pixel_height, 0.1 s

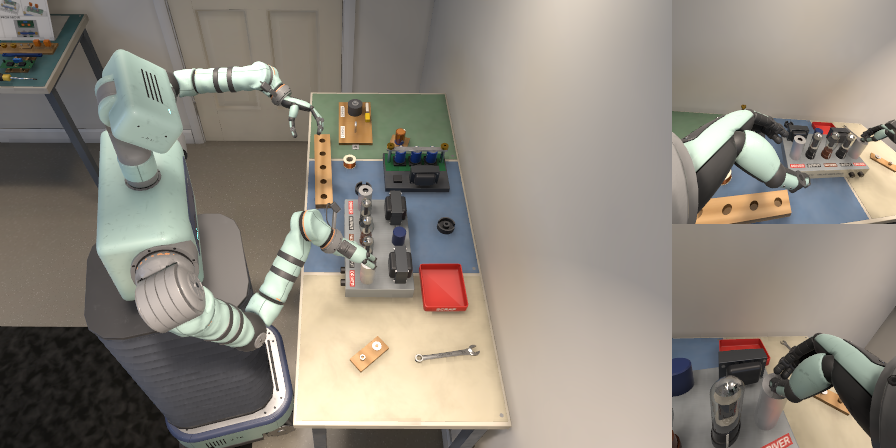R 91 1109 719, 47 84 27, 69 -15 -71, 7, tips 13 30 103, 17 48 104, 4 51 104. L -79 991 1070, 17 57 -80, -98 0 -21, 56, tips 13 -5 105, 18 -74 106, 4 -74 105. Base. Camera 1262, 0 80 60, 100 0 0

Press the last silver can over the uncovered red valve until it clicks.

R368259147494502503509t500495502i500505501m500502501 L306131271500500500500t500500500m500500500 B500500500
